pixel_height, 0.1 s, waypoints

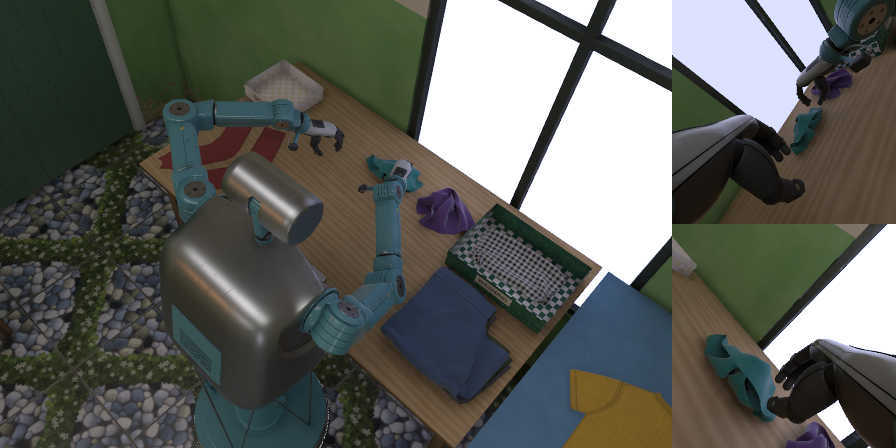R 248 1467 1215, 19 91 38, 40 -42 81, 21, tips 15 29 124, 21 65 125, 4 65 125. L 16 1395 1269, 17 98 5, -94 17 -30, 39, tips 15 -20 124, 21 -74 125, 4 -74 125. Base. Camera 1538, 2 82 58, 100 -3 0

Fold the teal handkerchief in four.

R400179062503507499508t500494500i500505500m500505500 L328149143500500500499t500500500i500501500m500501500 B500500500
